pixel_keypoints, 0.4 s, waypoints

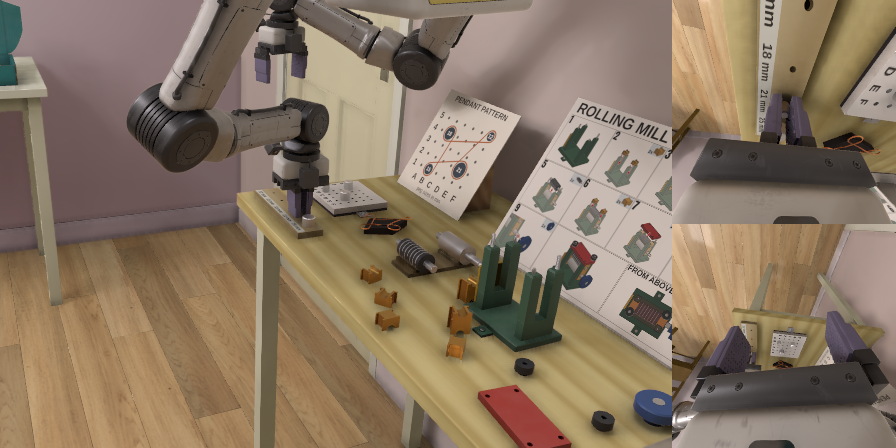R -122 -334 1582, -6 92 39, 69 -25 68, 94. L -70 -30 1362, -6 92 39, 90 -12 42, 10. Base. Camera 1342, 6 -92 -39

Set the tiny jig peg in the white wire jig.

L468362493471452492461453495
